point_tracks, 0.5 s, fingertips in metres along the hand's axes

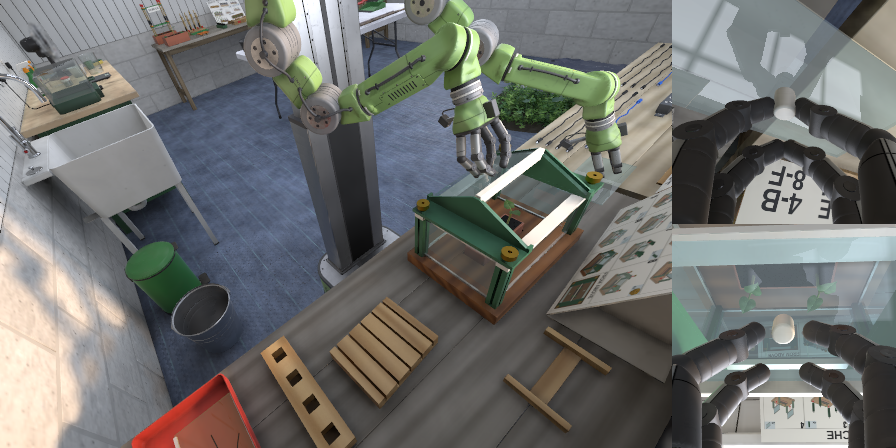R 334 -125 676, 42 87 27, 80 -49 35, 27, tips 18 -21 146, 18 22 146, -18 20 146, -18 -20 146. L 767 -151 875, 53 71 46, 37 -68 63, 10, tips 19 13 146, 18 -13 146, -18 -5 146, -18 5 146. Base. Camera 661, -17 -72 -68
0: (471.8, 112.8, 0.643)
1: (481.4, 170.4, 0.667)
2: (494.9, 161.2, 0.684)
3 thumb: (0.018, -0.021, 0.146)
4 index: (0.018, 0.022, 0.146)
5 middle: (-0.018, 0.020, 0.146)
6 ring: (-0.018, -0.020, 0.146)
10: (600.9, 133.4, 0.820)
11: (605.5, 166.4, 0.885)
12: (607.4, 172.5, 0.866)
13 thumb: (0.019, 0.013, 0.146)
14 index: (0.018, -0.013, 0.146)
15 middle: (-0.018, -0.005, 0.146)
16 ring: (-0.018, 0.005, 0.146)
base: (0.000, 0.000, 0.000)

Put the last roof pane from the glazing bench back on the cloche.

0: (466.8, 96.9, 0.629)
1: (472.7, 158.8, 0.650)
2: (493.5, 145.2, 0.675)
3 thumb: (0.018, -0.036, 0.146)
4 index: (0.018, 0.036, 0.146)
5 middle: (-0.018, 0.035, 0.147)
6 ring: (-0.018, -0.035, 0.146)
10: (608.2, 117.4, 0.775)
11: (611.3, 154.4, 0.839)
12: (612.7, 158.5, 0.827)
13 thumb: (0.019, -0.003, 0.138)
14 index: (0.018, 0.010, 0.135)
15 middle: (-0.018, 0.017, 0.133)
16 ring: (-0.018, -0.017, 0.133)
